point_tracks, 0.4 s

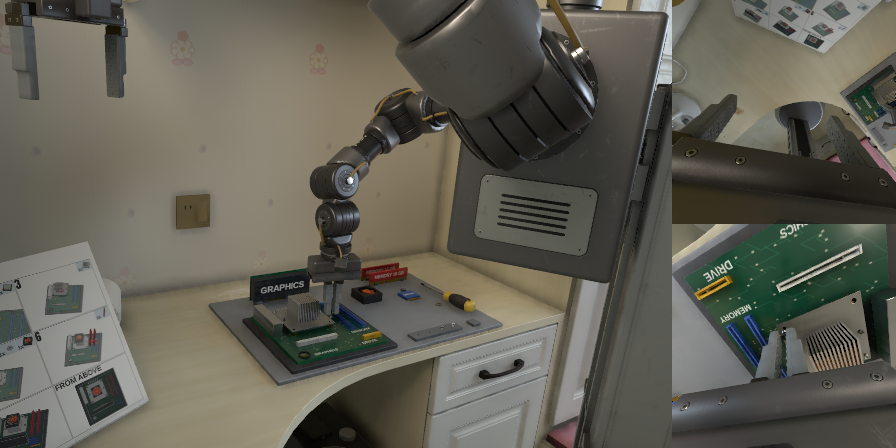R -10 187 1238, -6 96 27, -93 4 -35, 8. L -302 -158 643, -7 96 27, 41 -22 88, 110. Base. Camera 1351, 7 -96 -27
0: (333.9, 256.3, 1.205)
1: (336.3, 306.4, 1.243)
2: (324.6, 307.6, 1.233)
10: (68.1, -25.3, 0.610)
11: (117.1, 86.5, 0.700)
12: (23.4, 86.8, 0.585)
base: (0.000, 0.000, 0.000)

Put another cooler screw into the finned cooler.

0: (333.5, 258.0, 1.205)
1: (335.3, 308.1, 1.243)
2: (324.7, 309.1, 1.234)
10: (67.3, -25.0, 0.610)
11: (116.4, 86.8, 0.700)
12: (22.7, 87.2, 0.585)
